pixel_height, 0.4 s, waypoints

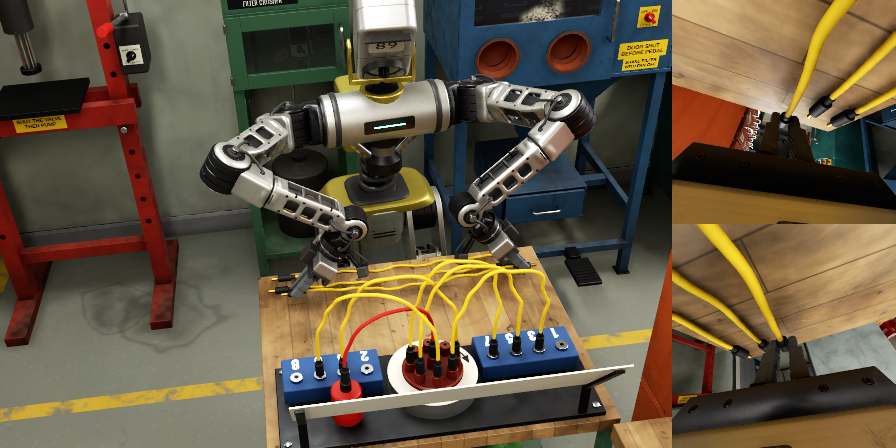R -152 1134 1344, -63 78 -7, 3 -6 -100, 14. L 349 1133 1400, 63 78 6, -18 7 98, 14. Base. Camera 1168, -3 58 81, 100 6 0

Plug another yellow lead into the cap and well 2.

R300291069476528458486 L516261080468472536486 B500500500
